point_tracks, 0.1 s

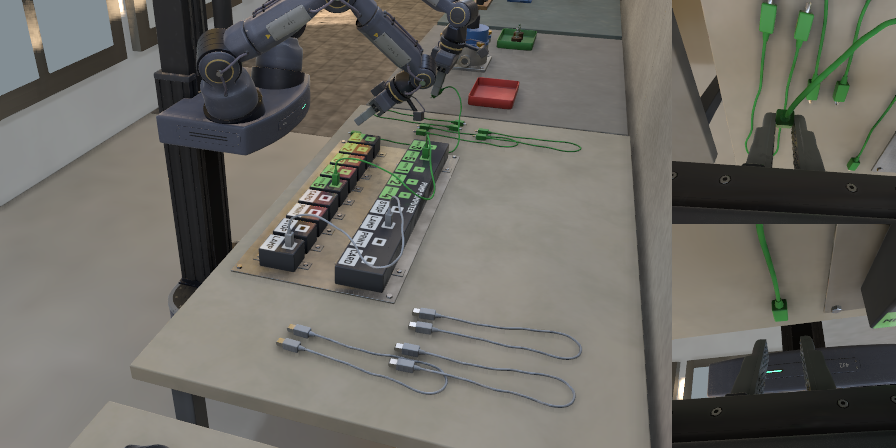R 72 -291 1877, -67 43 60, -42 45 -79, 30. L 283 -379 1929, -23 79 56, -36 47 -81, 15. Base. Camera 754, 0 -86 -50
0: (392.7, 93.0, 1.805)
1: (364.8, 114.0, 1.897)
2: (357.8, 120.0, 1.858)
10: (449.1, 48.7, 1.861)
11: (433.9, 90.5, 1.914)
12: (436.9, 86.7, 1.943)
base: (0.000, 0.000, 0.000)

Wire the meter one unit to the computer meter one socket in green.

0: (392.6, 92.9, 1.806)
1: (364.8, 114.1, 1.898)
2: (357.9, 120.2, 1.859)
10: (453.7, 45.6, 1.863)
11: (442.0, 87.6, 1.922)
12: (443.6, 85.4, 1.938)
